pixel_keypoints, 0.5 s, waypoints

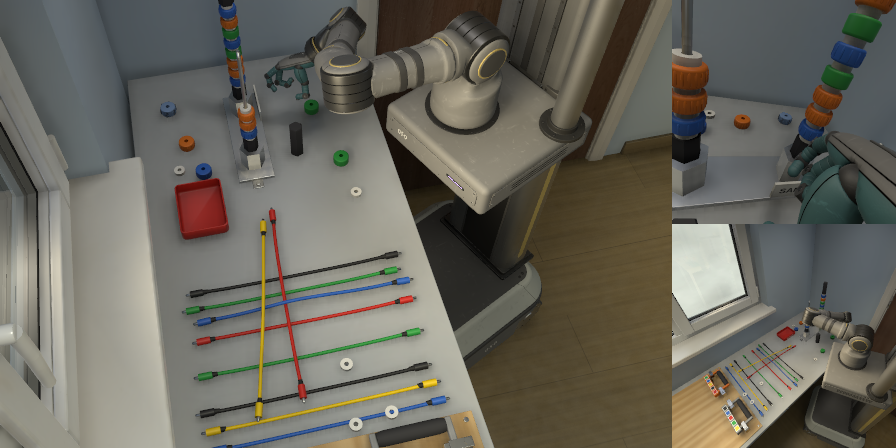R -112 -283 1693, -18 84 51, -91 -34 23, 30, tips 13 10 91, 13 68 92, 5 37 62. Base. Camera 1344, 0 -57 -82

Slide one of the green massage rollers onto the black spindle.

R489228560492306558470296558t500500500i500499500m500500500 B500500500
